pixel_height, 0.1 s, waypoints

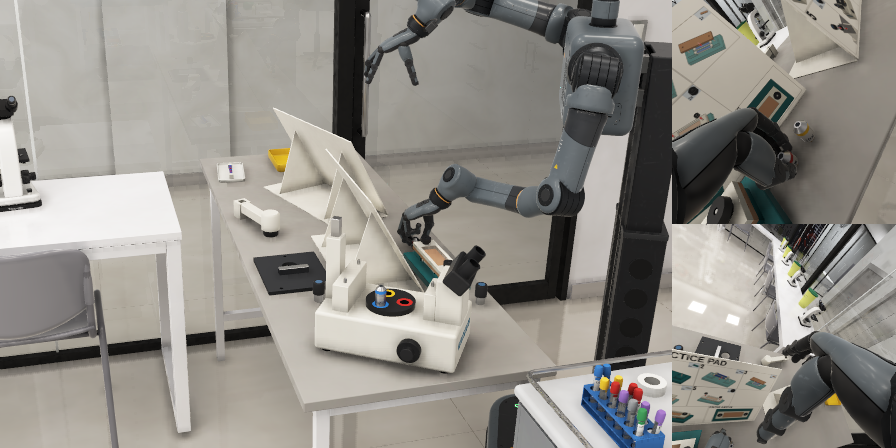R 154 566 2288, 0 100 0, -98 0 19, 96, tips 17 -13 122, 29 106 123, 6 107 125, -18 107 121. L 243 1030 2321, 0 100 2, 98 0 -18, 16, tips 17 -31 124, 25 -63 125, 6 -64 124, -13 -40 61. Base. Camera 1059, 1 39 92, 100 -2 0

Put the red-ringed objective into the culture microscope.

R391078493t500500500 L415237034500500500485t501491497i500505499m500504499r500499497 B500500500
